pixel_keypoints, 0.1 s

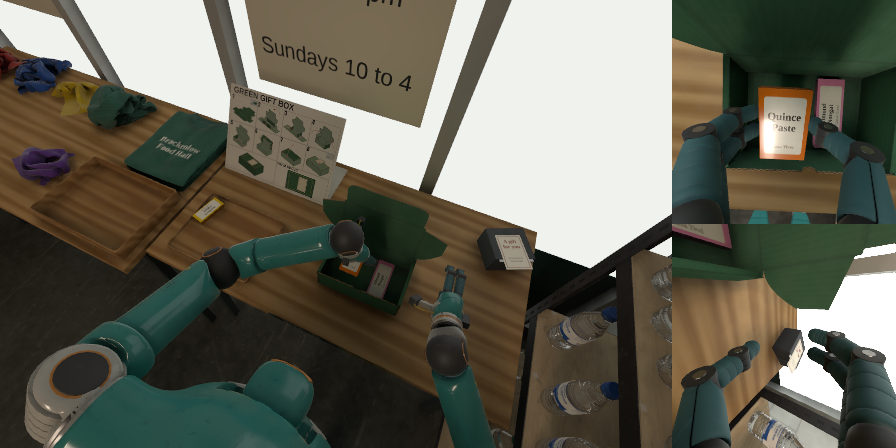R 272 147 791, 31 -38 87, 21 -87 -45, 53, tips 0 -36 145, 12 35 147, -12 34 146. L 51 91 898, 12 26 96, 91 36 -21, 50, tips 0 34 145, 12 -33 146, -12 -33 146. Base. Camera 904, 2 -56 -83

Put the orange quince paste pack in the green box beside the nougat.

R609634500603607502615569497t500500500i500500499m500500500 L518537543528561536510549532t500492499i500507499m500507499
